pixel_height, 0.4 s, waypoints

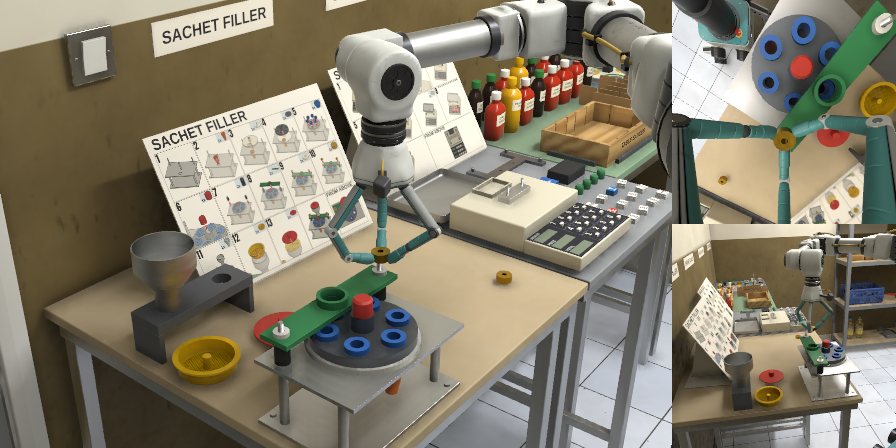R 59 611 1084, 0 100 0, -83 0 55, 22, tips 0 -16 167, 15 9 167, -16 9 167. Base. Camera 776, 0 44 90, 100 1 0

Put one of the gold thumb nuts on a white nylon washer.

R320294178500438500485t500507497i491495495m508495496 B500500500
